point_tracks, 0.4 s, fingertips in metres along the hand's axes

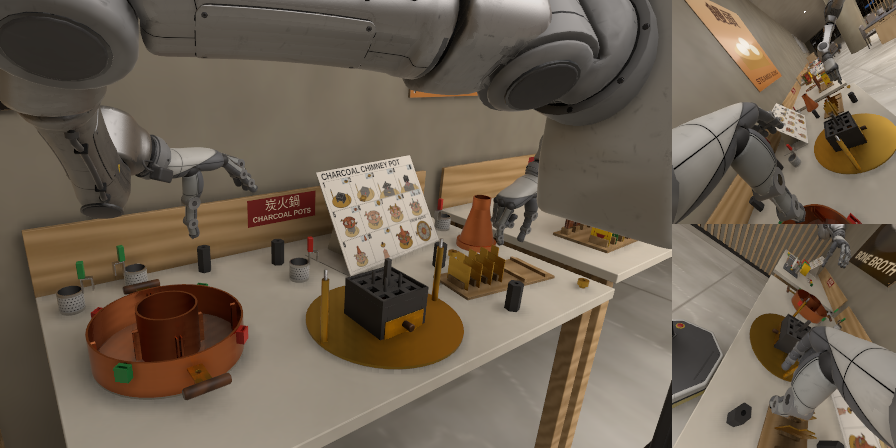R 407 33 1096, -4 94 34, -93 9 -37, 28, tips 14 20 134, 16 82 135, 7 47 80, -11 43 71. L -193 -27 815, 22 74 64, -54 63 -55, 104, tips 8 15 130, 25 -117 132, 7 -118 133, -11 -118 129. Base. Camera 577, 3 -94 -34
0: (519.5, 187.0, 1.055)
1: (518.6, 236.0, 1.104)
2: (502.1, 238.1, 1.087)
3 thumb: (0.014, 0.020, 0.134)
4 index: (0.016, 0.082, 0.135)
5 middle: (0.007, 0.047, 0.080)
6 ring: (-0.011, 0.043, 0.071)
10: (194.6, 149.1, 0.739)
11: (197.8, 230.5, 0.781)
12: (246.1, 186.2, 0.849)
13 thumb: (0.008, 0.015, 0.130)
14 index: (0.025, -0.117, 0.132)
15 middle: (0.007, -0.118, 0.133)
16 ring: (-0.011, -0.118, 0.129)
base: (0.000, 0.000, 0.000)

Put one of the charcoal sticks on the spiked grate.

0: (528.3, 210.7, 1.082)
1: (528.0, 257.5, 1.131)
2: (511.4, 259.7, 1.115)
5 middle: (0.007, 0.047, 0.079)
10: (194.8, 149.0, 0.739)
11: (198.0, 230.4, 0.782)
12: (246.3, 186.2, 0.850)
14 index: (0.025, -0.117, 0.133)
